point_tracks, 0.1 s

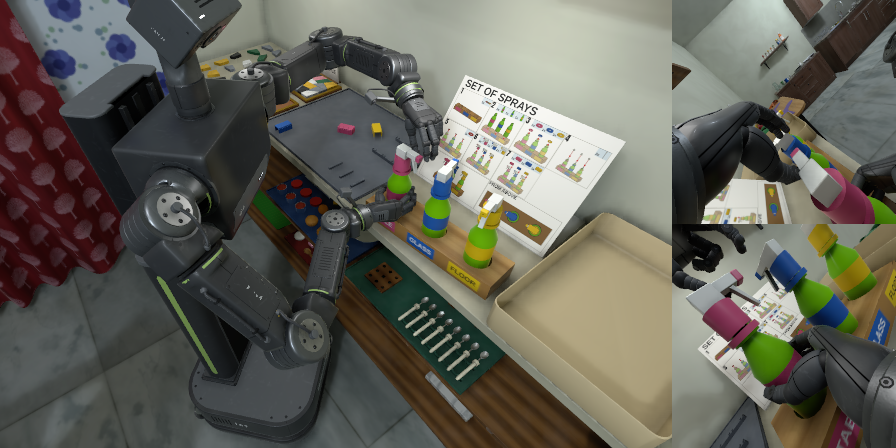R 156 -90 988, 39 -66 64, 92 25 -30, 50, tips 13 11 104, 18 74 107, 4 73 105, -10 73 102, -23 74 92. L 188 -153 858, 19 91 37, -31 -30 90, 48, tips 10 -7 104, 20 -68 106, 5 -68 106, -8 -34 55, -18 -33 50. Base. Camera 1569, -4 -70 -71
0: (382.0, 218.6, 0.912)
1: (383.7, 184.1, 0.999)
2: (410.8, 190.4, 0.977)
3: (0.013, 0.011, 0.104)
4: (0.018, 0.074, 0.107)
5: (0.004, 0.073, 0.105)
6: (-0.010, 0.073, 0.102)
7: (-0.023, 0.074, 0.092)
10: (415.1, 96.1, 0.814)
11: (413.6, 150.6, 0.889)
12: (429.5, 155.0, 0.827)
13: (0.010, -0.007, 0.104)
14: (0.020, -0.068, 0.106)
15: (0.005, -0.068, 0.106)
16: (-0.008, -0.034, 0.055)
17: (-0.018, -0.033, 0.050)
base: (0.000, 0.000, 0.000)

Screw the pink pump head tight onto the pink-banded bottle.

0: (382.1, 218.4, 0.913)
1: (386.6, 184.5, 0.998)
2: (407.7, 189.4, 0.981)
3: (0.013, 0.041, 0.097)
4: (0.017, 0.067, 0.107)
5: (0.004, 0.057, 0.102)
6: (-0.010, 0.067, 0.102)
7: (-0.023, 0.073, 0.092)
10: (405.0, 98.8, 0.804)
11: (405.2, 154.0, 0.876)
12: (420.2, 158.0, 0.818)
13: (0.011, -0.011, 0.104)
17: (-0.017, -0.033, 0.049)
